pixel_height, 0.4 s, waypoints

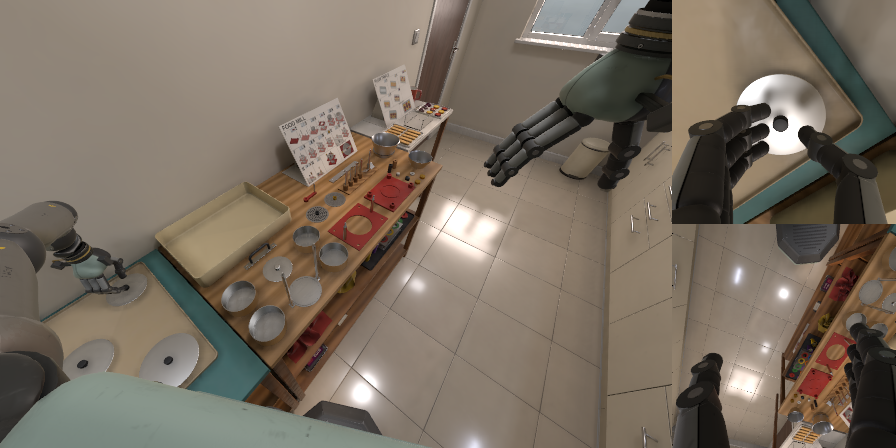R 312 205 287, 0 100 0, -98 0 18, 126, tips 0 -75 145, 23 74 147, 0 74 147, -23 74 147. L -707 698 384, 1 100 0, -6 0 100, 29, tips 0 24 145, 23 -22 147, 0 -23 147, -23 -22 147. Base. Camera 754, 0 74 67, 100 0 0

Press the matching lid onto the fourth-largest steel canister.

R551172549t500500500i500500500m500500500r500500500 L120286030500500500499t500500500i500500500m500500499r500500500 B500500500
